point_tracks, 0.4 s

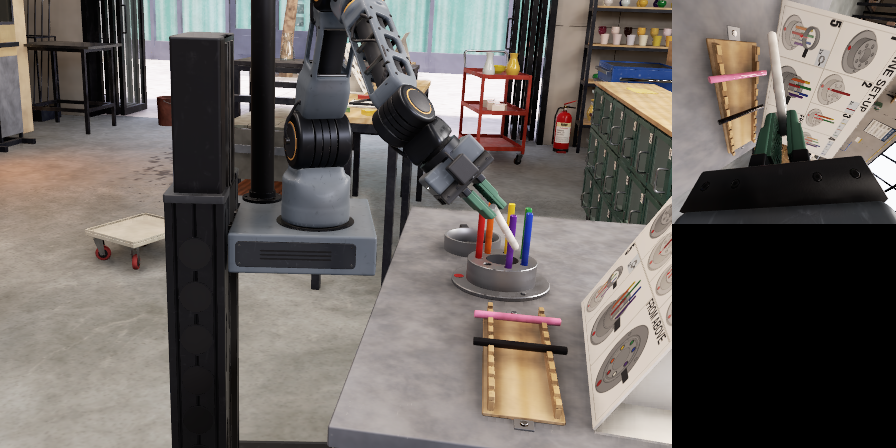R 232 -26 1129, 70 71 6, 71 -70 3, 11. Base. Camera 1330, 3 -96 -28
0: (434.3, 148.3, 1.122)
1: (482.8, 212.8, 1.128)
2: (497.2, 198.4, 1.129)
base: (0.000, 0.000, 0.000)

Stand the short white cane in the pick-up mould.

0: (436.4, 142.2, 1.148)
1: (486.6, 202.3, 1.156)
2: (494.2, 193.5, 1.162)
